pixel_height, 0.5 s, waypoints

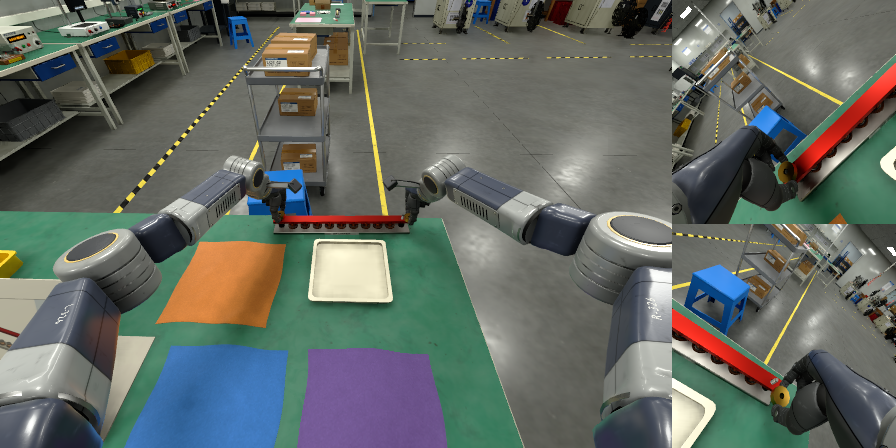R 204 538 605, 0 100 0, 2 0 100, 13, tips 13 28 124, 15 66 125, 7 45 62, -10 43 56, -22 42 51. L -162 553 631, 0 100 -1, -17 -1 -99, 13, tips 15 -27 124, 15 -67 125, 7 -43 72, -10 -40 64, -21 -39 58. Base. Head 0 43. Camera 610, 0 68 73, 100 0 0

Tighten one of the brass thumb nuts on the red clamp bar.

R409215072500500500487t502510498i501491498m500499501r500500500l500500500 L279213058500500500487t501491498i501508498m500500494r500500496l501500496 B500500500 E501500
